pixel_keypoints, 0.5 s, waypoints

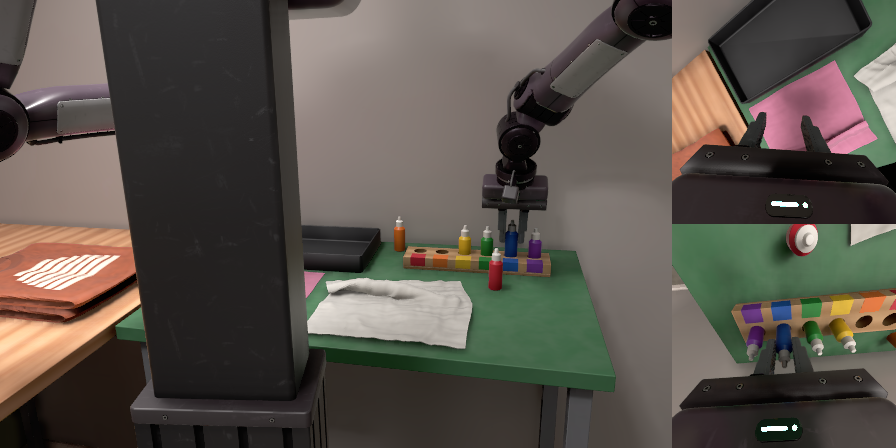R 333 21 1105, 12 82 56, -96 -5 27, 22. L -170 -28 1067, 7 80 59, 64 41 -64, 50. Base. Camera 416, -4 -96 -29

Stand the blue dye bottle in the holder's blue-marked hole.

R677446504689527502658524506 L395390500 B500500500
